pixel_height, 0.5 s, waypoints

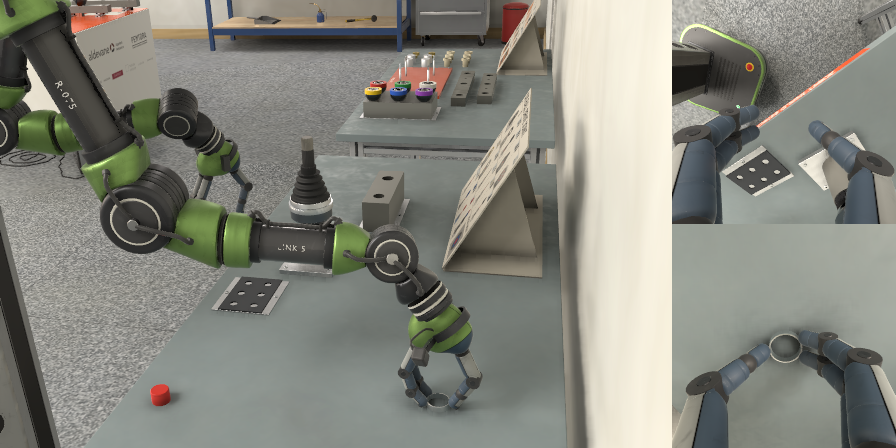R 120 690 898, 0 100 0, -92 0 40, 29, tips 0 -23 145, 12 23 146, -12 23 146. L -260 605 1425, 0 100 0, 84 0 54, 50, tips 0 35 146, 12 -33 147, -12 -33 147. Base. Camera 706, -2 41 91, 100 5 0

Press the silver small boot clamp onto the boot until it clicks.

R416335080500493500485t500504499i500497499m500499499 L223211101500500500499t500500500i500500500m500500500 B500500500
